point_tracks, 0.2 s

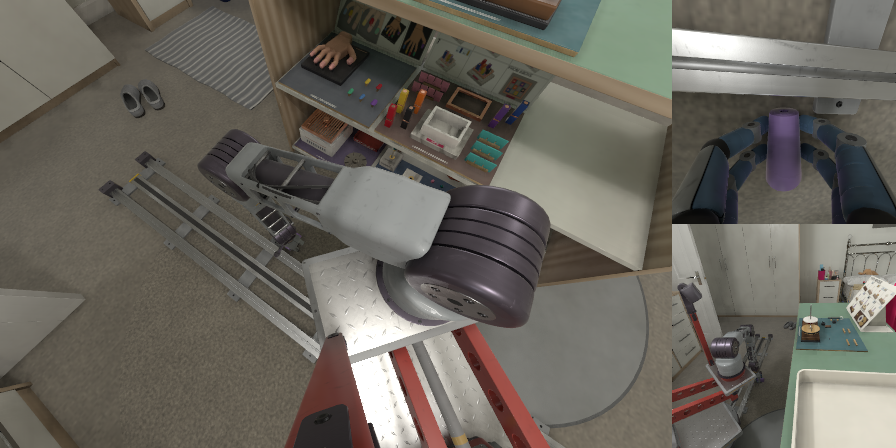R -206 87 1040, -6 24 97, -87 -48 7, 28, tips 18 -21 148, 18 22 148, -18 24 148, -18 -25 148. Base. Head -16 69. Camera 1035, 0 -36 -93
0: (286.9, 236.9, 0.923)
1: (295.1, 244.2, 1.038)
2: (286.3, 239.1, 1.041)
3: (0.018, -0.021, 0.148)
4: (0.018, 0.022, 0.148)
5: (-0.018, 0.024, 0.148)
6: (-0.018, -0.025, 0.148)
base: (0.000, 0.000, 0.000)
head: (-0.278, 1.200)

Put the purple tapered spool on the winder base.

0: (286.5, 232.7, 0.891)
1: (292.7, 240.4, 1.005)
2: (286.6, 236.5, 1.007)
3: (0.018, -0.016, 0.147)
4: (0.018, 0.013, 0.145)
5: (-0.018, 0.009, 0.143)
6: (-0.018, -0.009, 0.143)
head: (-0.278, 1.197)
